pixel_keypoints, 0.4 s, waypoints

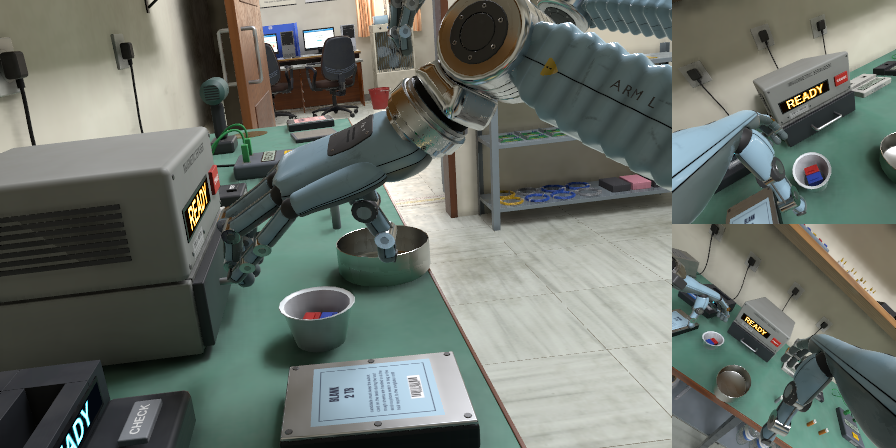R 151 -234 768, 11 95 31, -99 12 -2, 108, tips 16 23 126, 25 155 127, 7 155 127, -11 156 122, -28 156 103. L -16 27 565, 14 80 58, 99 -7 -14, 108, tips 16 -26 127, 25 -152 127, 6 -152 127, -11 -153 122, -28 -155 104. Camera 307, -11 -95 -31

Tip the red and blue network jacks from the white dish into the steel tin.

R614104500 L452404530541557532411567532t500500500i500500500m500500500r500500500l500500500
